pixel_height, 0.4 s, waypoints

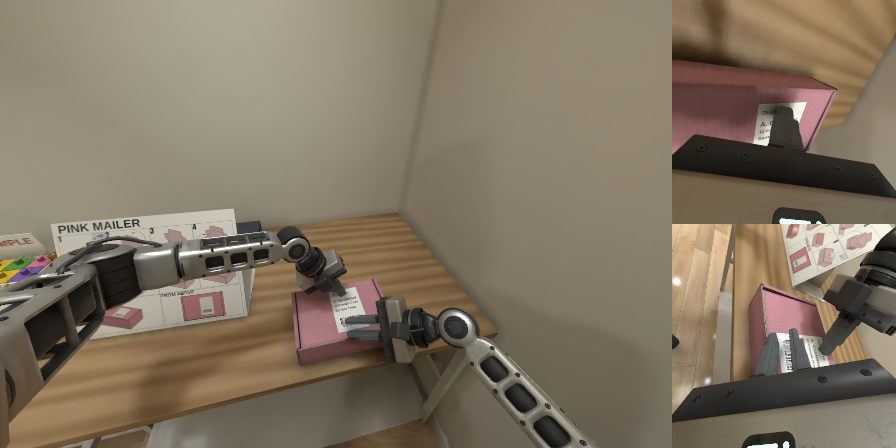R 37 465 273, -84 47 28, -16 -70 70, 16. L 12 482 384, 50 86 11, 84 -51 19, 0. Base. Camera 574, 0 57 82, 100 0 0

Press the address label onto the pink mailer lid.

R368324153500500500500 L340289093499500501500 B500500500
